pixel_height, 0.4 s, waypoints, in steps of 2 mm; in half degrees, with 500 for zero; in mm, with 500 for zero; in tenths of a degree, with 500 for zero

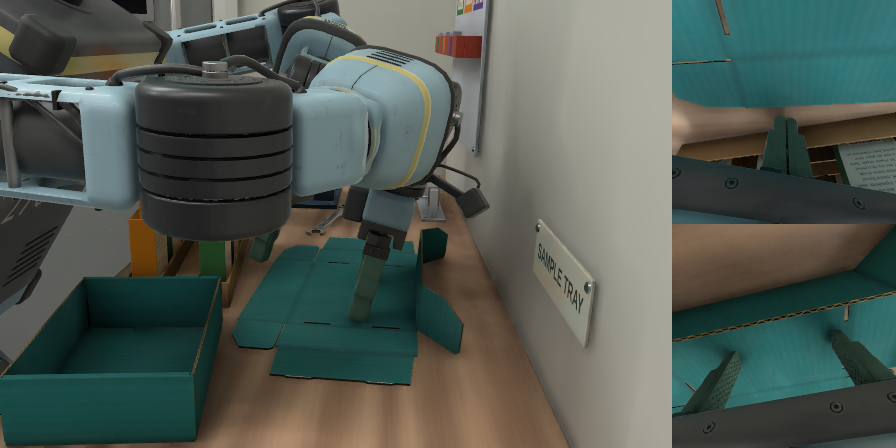R 35 268 690, -24 97 3, -11 0 -99, 95. L -89 258 798, -32 95 3, -37 -9 -93, 0. Base. Camera 1124, 0 27 96, 100 -2 0

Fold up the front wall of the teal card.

R362307417500500500501 L259262425501500501505 B500500500
